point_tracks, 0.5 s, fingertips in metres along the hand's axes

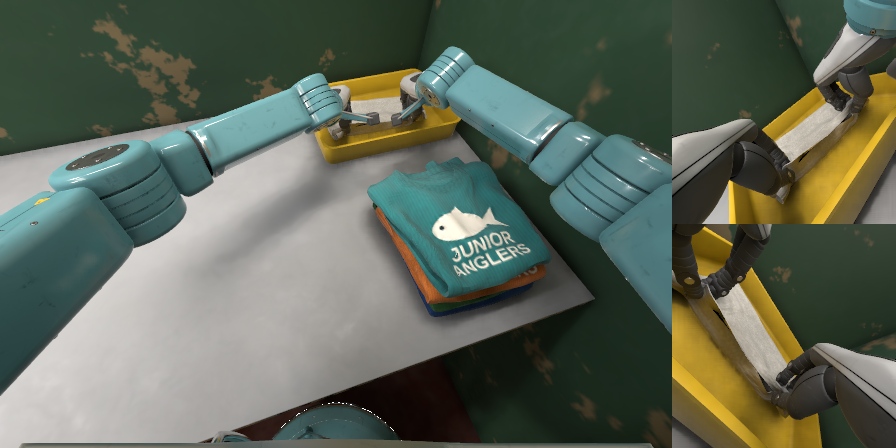R 180 -253 686, 23 33 92, -24 -89 38, 0, tips 17 44 123, 24 56 125, 3 55 125. L 27 -218 663, 23 33 92, 0 94 -34, 0, tips 13 -43 123, 17 -56 125, 4 -55 123. Base. Head 0 56. Camera 460, 0 -56 -83
0: (413.0, 73.3, 0.576)
1: (414.0, 117.5, 0.682)
2: (411.0, 111.1, 0.690)
3 thumb: (0.017, 0.044, 0.123)
4 index: (0.024, 0.056, 0.125)
5 middle: (0.003, 0.055, 0.125)
10: (334.5, 85.8, 0.553)
11: (346.9, 129.8, 0.660)
12: (346.8, 122.4, 0.667)
13 thumb: (0.013, -0.043, 0.123)
14 index: (0.017, -0.056, 0.125)
15 middle: (0.004, -0.055, 0.123)
base: (0.000, 0.000, 0.000)
head: (0.000, 0.980)

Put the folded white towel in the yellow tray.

0: (413.0, 73.4, 0.576)
1: (415.5, 120.9, 0.678)
2: (409.5, 107.8, 0.694)
3 thumb: (0.015, 0.028, 0.124)
4 index: (0.021, 0.064, 0.125)
5 middle: (0.004, 0.064, 0.125)
10: (334.5, 85.8, 0.553)
11: (347.0, 133.6, 0.656)
12: (346.7, 118.6, 0.670)
13 thumb: (0.015, -0.028, 0.125)
14 index: (0.022, -0.065, 0.125)
15 middle: (0.004, -0.064, 0.126)
head: (0.001, 0.978)
